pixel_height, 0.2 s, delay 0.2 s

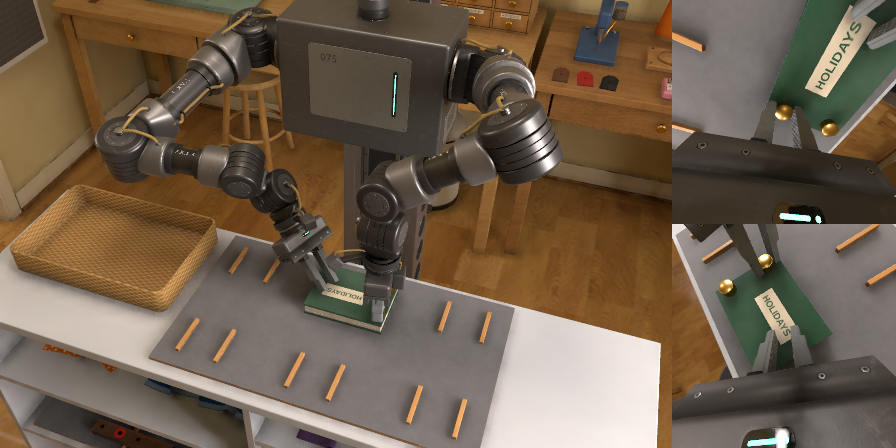R -26 1002 967, 49 76 -43, -66 0 -75, 20. L 74 1002 891, 0 100 0, 18 0 98, 22. Base. Camera 1053, 0 66 75, 100 1 0

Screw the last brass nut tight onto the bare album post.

R325281047501500501500 L378309049500589500490 B500500500
